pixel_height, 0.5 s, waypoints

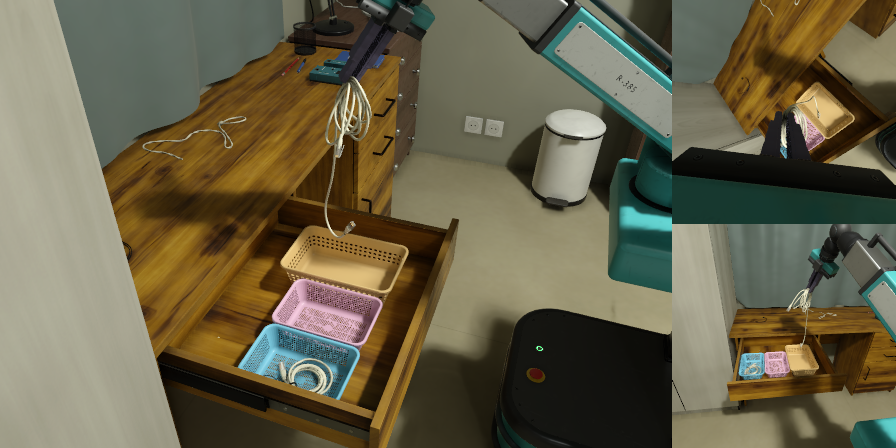R 21 401 998, -52 85 2, 83 51 23, 9. Camera 878, -1 59 81, 100 1 0

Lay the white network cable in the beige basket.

R381124406487513498498
